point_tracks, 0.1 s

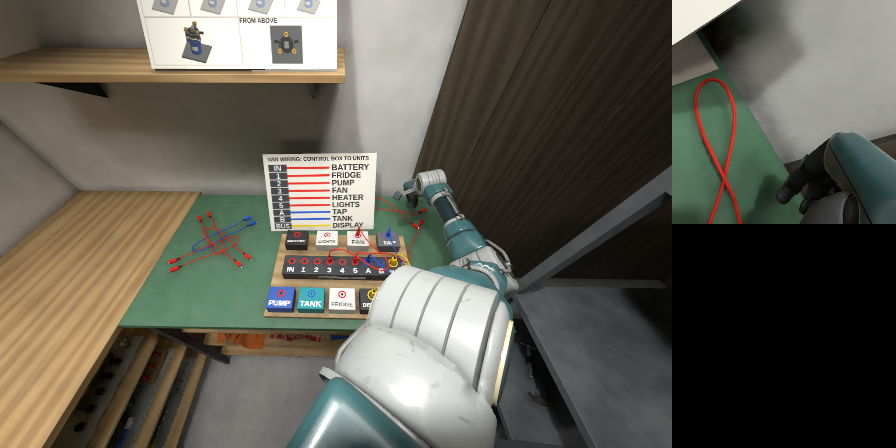R 304 -88 904, 27 57 77, -23 -74 63, 13, tips 15 27 124, 15 67 126, 7 44 74, -10 41 66, -22 39 59. Base. Head -54 49. Camera 1520, 0 -65 -76
0: (410.1, 179.7, 0.811)
1: (412.3, 204.1, 0.893)
2: (408.6, 198.5, 0.914)
3: (0.015, 0.027, 0.124)
4: (0.015, 0.067, 0.126)
5: (0.007, 0.044, 0.074)
6: (-0.010, 0.041, 0.066)
7: (-0.022, 0.039, 0.059)
base: (0.000, 0.000, 0.000)
head: (-0.935, 0.856)

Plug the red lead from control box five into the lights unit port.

0: (412.6, 182.3, 0.797)
1: (416.9, 204.4, 0.883)
2: (412.1, 199.1, 0.903)
4: (0.015, 0.066, 0.125)
7: (-0.021, 0.039, 0.059)
